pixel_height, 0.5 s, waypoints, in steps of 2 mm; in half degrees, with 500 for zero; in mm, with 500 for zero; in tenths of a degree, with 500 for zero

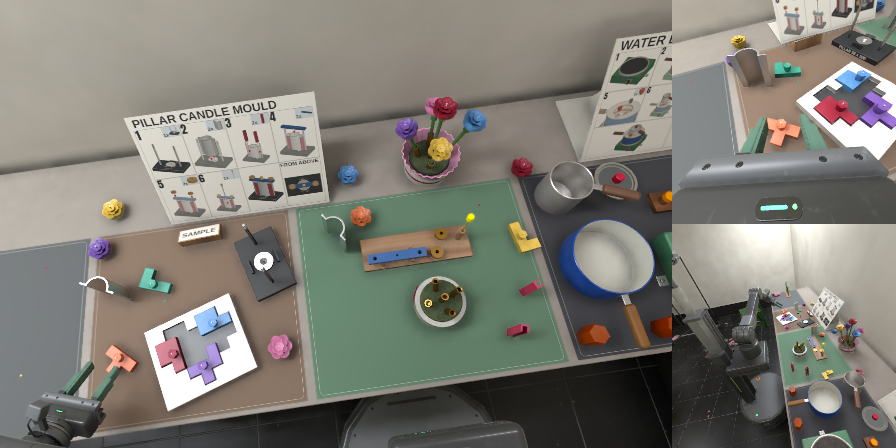R -515 887 28, 13 59 79, 99 0 -16, 46. Base. Camera 1775, -4 93 36, 100 4 0

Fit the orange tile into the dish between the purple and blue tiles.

R099369440500501500500 B500500500
